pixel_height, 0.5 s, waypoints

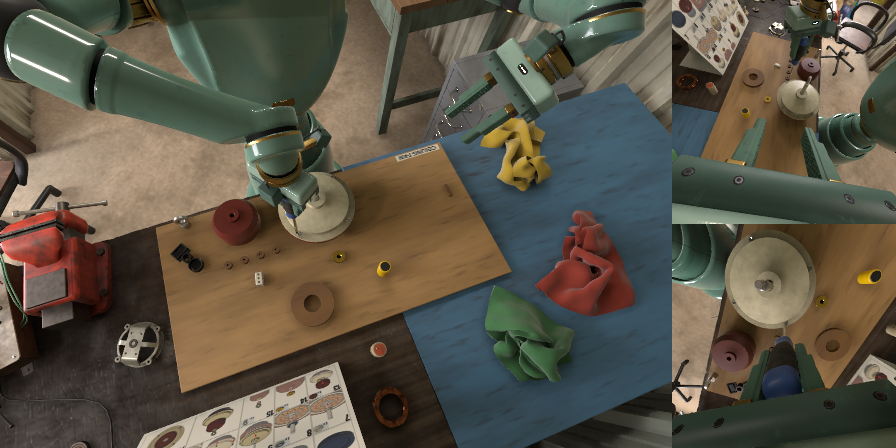R -86 578 278, 0 100 -1, 82 0 -57, 29. L 207 441 359, -67 70 -23, -33 0 95, 45. Base. Camera 801, 0 93 38, 100 0 0

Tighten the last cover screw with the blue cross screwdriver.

R288203223501368500490 L461122359500499500500 B500500500
